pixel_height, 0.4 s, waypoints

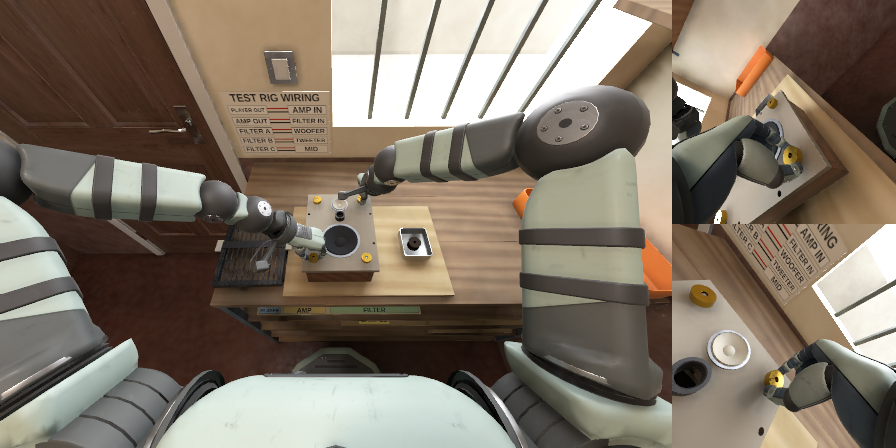R 78 508 448, 0 100 1, -7 -1 100, 10, tips 14 24 104, 12 56 106, 6 38 53, -9 36 47. L -58 510 255, 0 100 1, -99 0 -13, 10, tips 12 -24 104, 13 -56 105, 5 -37 53, -8 -36 47. Base. Head 0 55. Camera 636, 0 82 57, 100 0 0

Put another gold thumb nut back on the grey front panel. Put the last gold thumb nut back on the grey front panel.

R361197128500507500490t499513496i503484495m500500500r500500500 L312255126500508500490t500490497i502514495r500500500 B500500500
